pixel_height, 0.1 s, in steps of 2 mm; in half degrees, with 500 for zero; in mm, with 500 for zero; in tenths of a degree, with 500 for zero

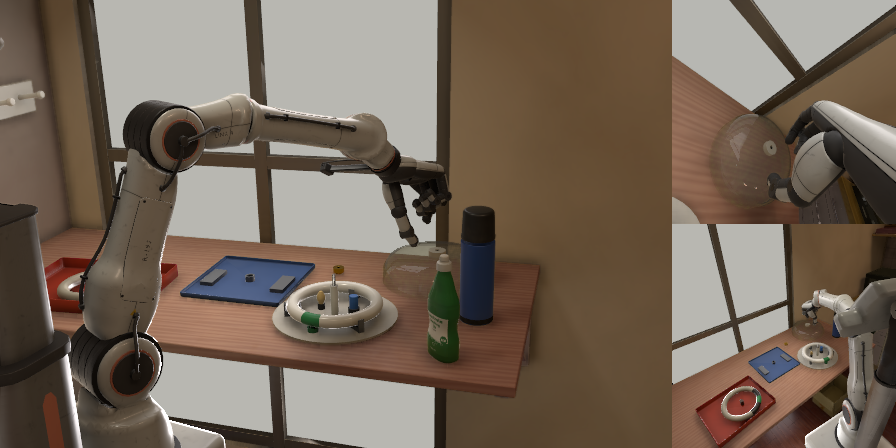R 164 535 1556, 30 95 -1, 51 -15 85, 37, tips 22 24 172, 23 101 158, 9 62 106, -14 57 94, -30 56 85. Base. Camera 1433, -1 31 95, 100 3 0

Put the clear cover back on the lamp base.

R434226448503506514494t501506486i500499499m500500500r500500499l500500500 B500500500
